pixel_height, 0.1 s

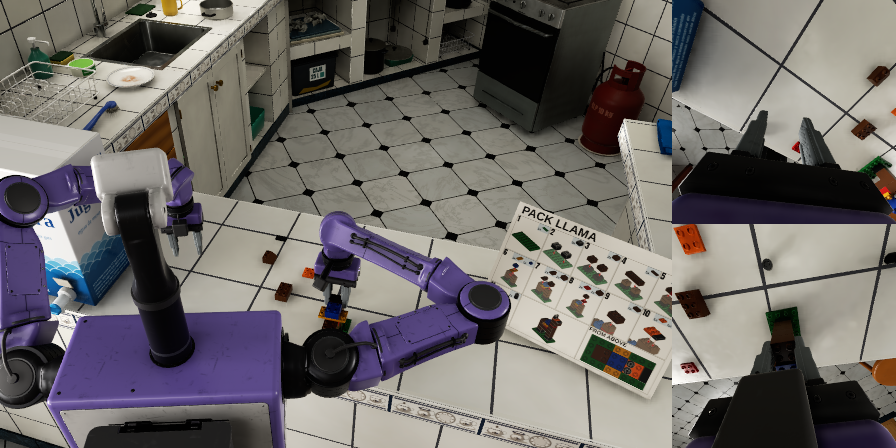R 17 980 889, 0 100 0, 97 0 -24, 30. L -349 942 1015, 0 100 0, 99 0 14, 45. Base. Camera 1084, 1 65 76, 100 -2 0

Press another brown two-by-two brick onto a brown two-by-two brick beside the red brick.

R336298104500500500515 L187247142 B500500500
